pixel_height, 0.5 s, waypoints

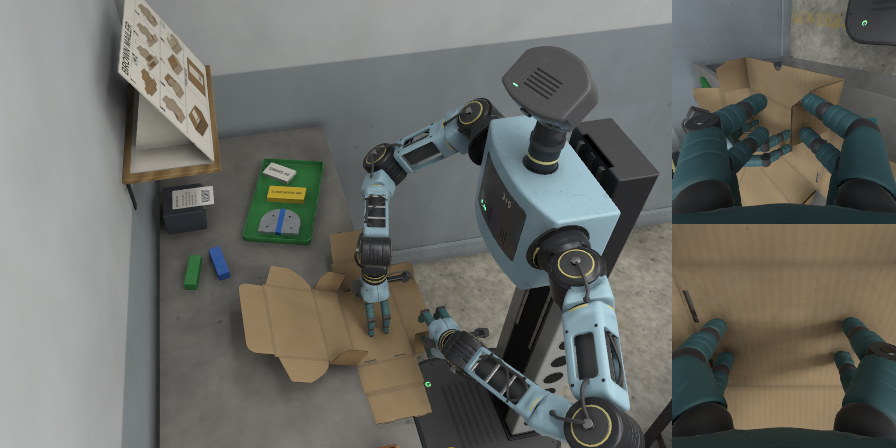R 78 1234 902, 0 100 0, 22 0 -98, 104, tips 19 -60 131, 19 60 131, -19 60 131, -19 -60 131. L 207 1173 806, -17 67 73, 15 74 -65, 30, tips 19 24 131, 19 -23 131, -19 -23 131, -19 24 131. Base. Camera 1249, -1 72 70, 100 1 0

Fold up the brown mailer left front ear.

R371310011499500500498t500502500i500500500m500500501r500502500 L423318048500500500498t500498500i500500500m500501500r500499500 B500500500
